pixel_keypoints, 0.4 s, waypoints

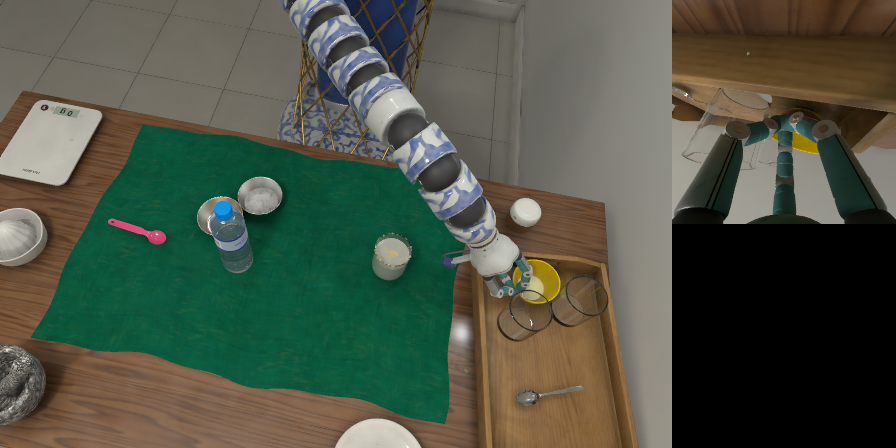R 358 126 1014, 56 64 52, 58 -75 30, 0, tips 0 -7 145, 4 -4 143, -6 5 147. Camera 986, 5 -48 -88

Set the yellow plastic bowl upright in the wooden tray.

R652537501673601499680585501t500496501i504502500m497502500
